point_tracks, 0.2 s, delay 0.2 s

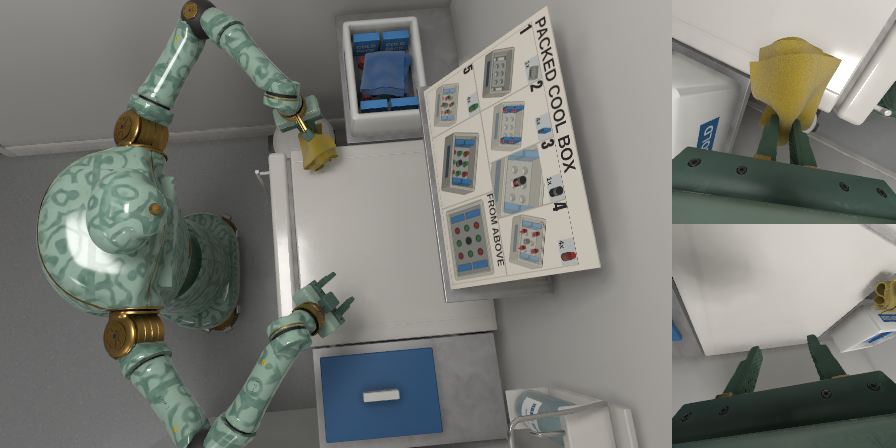R 8 151 1093, 48 -33 81, -60 -80 3, 60. L -71 -254 1260, 25 19 95, -94 30 18, 15. Base. Camera 1277, 0 -21 -98
0: (311.7, 313.5, 0.995)
1: (348.9, 302.1, 1.092)
2: (328.1, 274.4, 1.094)
10: (293.7, 109.0, 1.146)
11: (302.5, 130.2, 1.263)
12: (314.5, 125.8, 1.257)
base: (0.000, 0.000, 0.000)

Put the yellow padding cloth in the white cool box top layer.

0: (311.6, 313.5, 0.995)
1: (348.8, 302.1, 1.092)
2: (328.0, 274.4, 1.094)
10: (293.2, 112.1, 1.157)
11: (303.3, 132.7, 1.273)
12: (312.6, 129.1, 1.268)
